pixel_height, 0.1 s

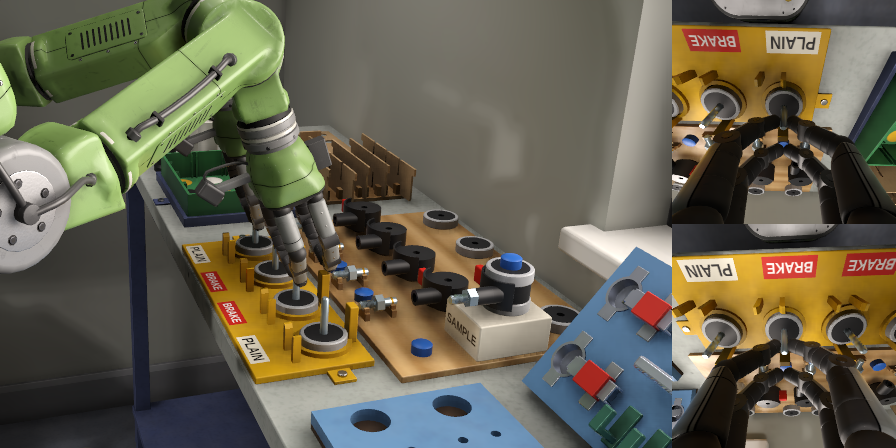R -9 388 885, 30 95 11, -35 0 94, 6, tips 18 -10 147, 18 12 147, -18 6 146, -18 -8 146. L -67 388 1044, 28 96 10, -35 1 94, 6, tips 18 10 147, 18 -12 148, -18 -7 146, -18 7 146. Base. Camera 442, 2 36 93, 100 -5 0

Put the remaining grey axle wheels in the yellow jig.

R311261055500500500503t500498500i500502500m500502500r500498500 L267209055500500500503t500502500i500498500m500498500r500502500 B500500500
